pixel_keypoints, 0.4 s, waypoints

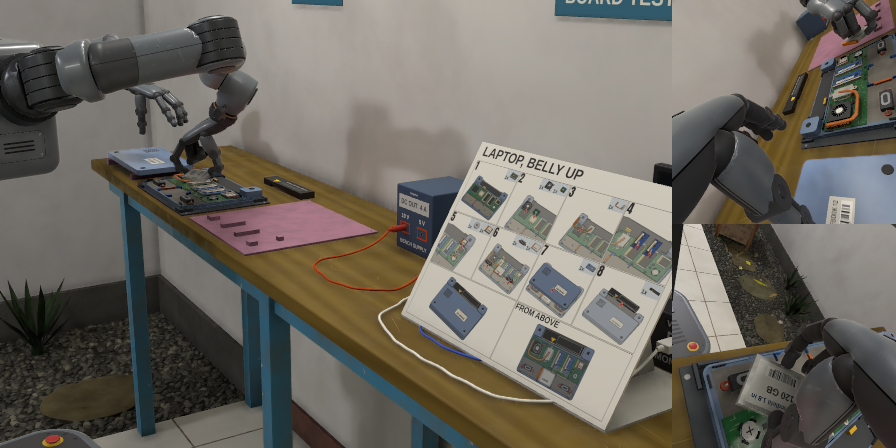R -312 -114 1944, 2 97 26, -94 -7 34, 29, tips 17 15 110, 27 76 111, 6 45 63, -13 42 57. L -467 -260 2255, 24 96 16, -87 14 48, 96, tips 17 13 122, 29 -106 123, 6 -107 125, -18 -107 121. Base. Camera 490, 0 -96 -27

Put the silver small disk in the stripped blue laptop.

R340345523352421528337422518t501509498i499493498m500500500r500499501 L311286500 B500500500
